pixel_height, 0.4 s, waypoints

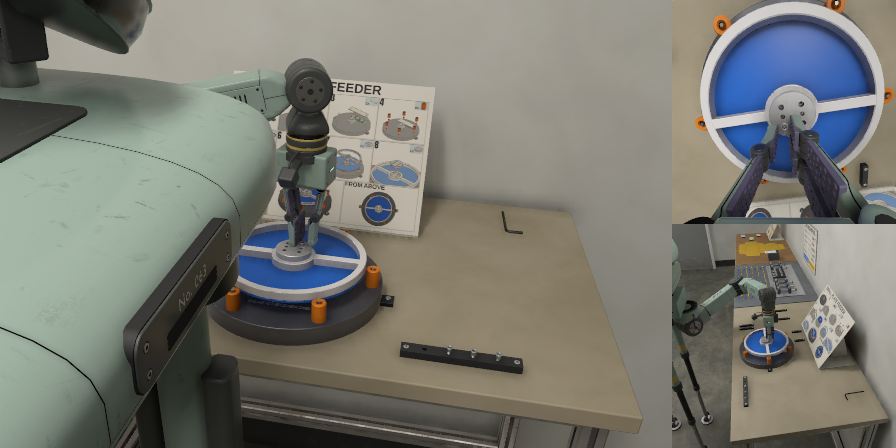R -32 488 924, 0 100 0, -94 0 33, 14. Base. Camera 589, 2 45 89, 100 -4 0

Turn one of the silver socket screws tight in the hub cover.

R304232101500500500486 B500500500
